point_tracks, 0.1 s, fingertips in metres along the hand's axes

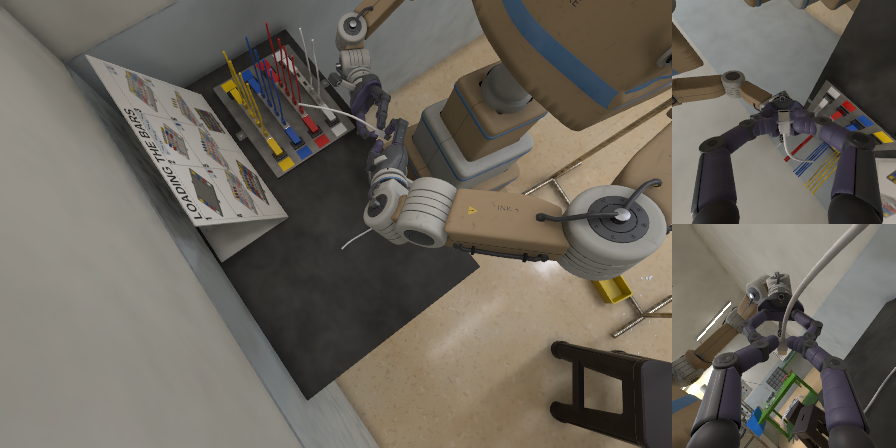R 80 -188 716, 15 80 -58, -46 58 67, 7, tips 0 -13 145, 0 10 146. L 95 -177 713, 4 -71 71, -46 61 64, 16, tips 0 18 130, 0 -15 131. Base. Camera 860, 0 -25 -97
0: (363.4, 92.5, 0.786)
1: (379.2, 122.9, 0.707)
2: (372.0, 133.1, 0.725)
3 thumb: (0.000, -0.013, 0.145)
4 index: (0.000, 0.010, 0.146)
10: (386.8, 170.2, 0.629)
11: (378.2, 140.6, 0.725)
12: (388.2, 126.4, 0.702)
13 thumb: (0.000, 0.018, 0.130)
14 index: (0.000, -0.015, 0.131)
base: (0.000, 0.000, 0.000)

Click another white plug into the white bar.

0: (363.4, 92.5, 0.786)
1: (378.3, 124.3, 0.709)
2: (372.9, 131.9, 0.723)
3 thumb: (0.000, 0.011, 0.132)
4 index: (0.000, -0.024, 0.123)
10: (386.8, 170.3, 0.629)
11: (377.8, 141.1, 0.726)
12: (388.5, 125.9, 0.701)
14 index: (0.000, -0.018, 0.131)
